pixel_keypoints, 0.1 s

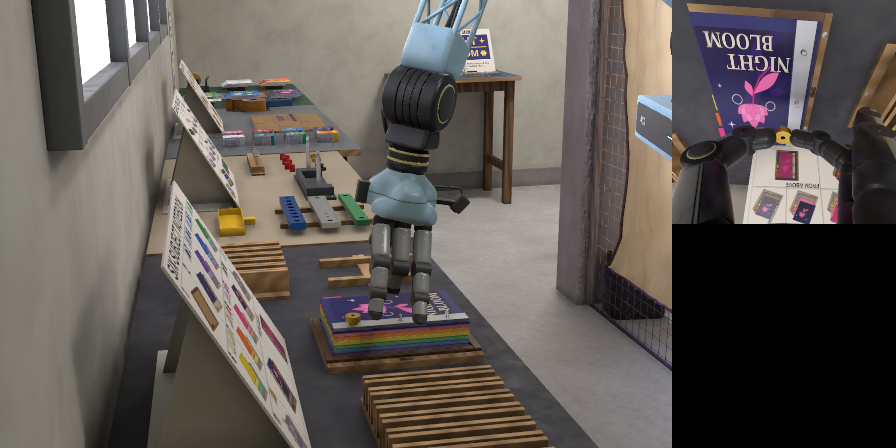R 70 91 1288, -17 96 22, 15 25 -96, 15, tips 0 -22 158, 30 103 174, 0 17 160, -30 95 176. Camera 526, -2 -97 -26

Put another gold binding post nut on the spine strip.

R569489489553604484556611495t500504498i500506496m500493497r500500500
